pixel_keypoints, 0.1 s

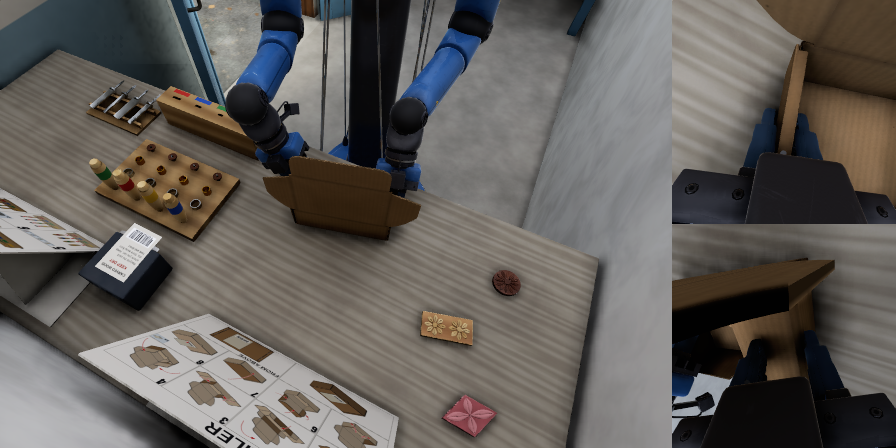R -72 -99 864, 41 54 73, -89 4 46, 41. L 125 -22 881, -11 90 43, -98 -17 11, 19. Base. Camera 770, -1 -51 -86

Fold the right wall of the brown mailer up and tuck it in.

R449380493480436506459436496 L562413507544485505561489505 B500500500
